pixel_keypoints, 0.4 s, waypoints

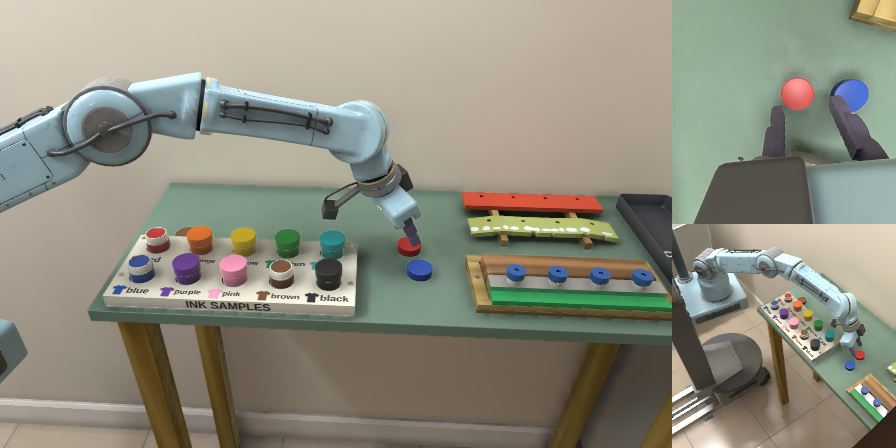R 105 -3 869, 39 68 62, 37 51 -78, 46. Base. Camera 535, 0 -83 -56

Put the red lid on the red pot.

R540420516559482513574512513
